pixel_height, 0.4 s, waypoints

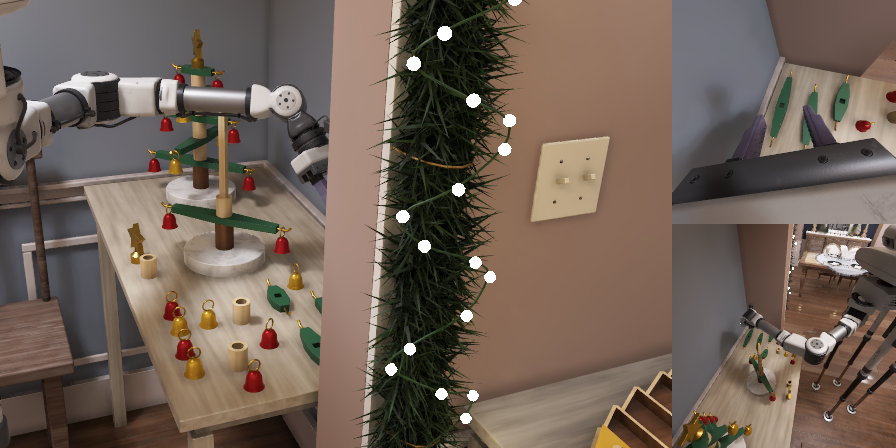R 47 583 1387, 53 73 -42, -61 -1 -79, 53. Base. Camera 800, 2 41 91, 100 -4 0

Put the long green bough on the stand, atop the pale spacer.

R382238164501548499500 B500500500
